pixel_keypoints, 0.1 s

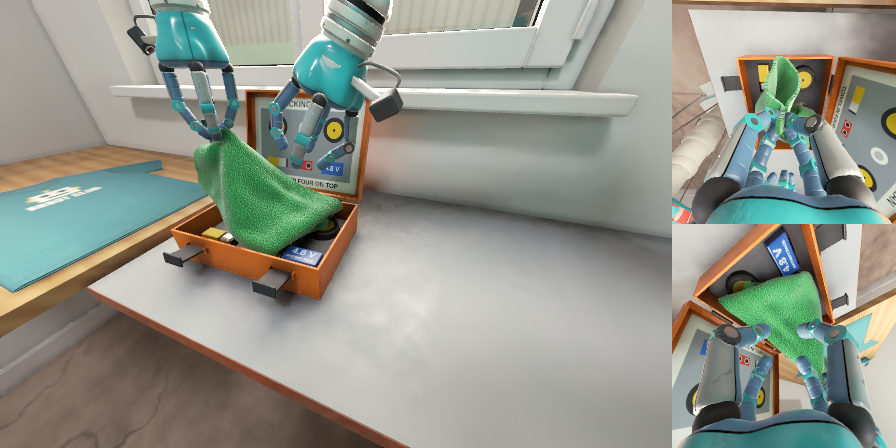R -44 -99 309, -43 68 59, -89 -42 -16, 44, tips 0 -29 123, 29 0 123, 0 29 123, -29 0 123. L -180 -141 333, 0 84 55, -41 -50 76, 5, tips 0 7 124, 10 0 124, 0 -12 124, -6 0 123. Base. Head 0 33. Camera 261, 0 -84 -55

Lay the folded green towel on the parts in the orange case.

R513239485494406490449371487t500499500i501500500m500500500r500500500 L350198499379356494379359506t500469472i458500457m500542458r538500459 B500500500 E501500
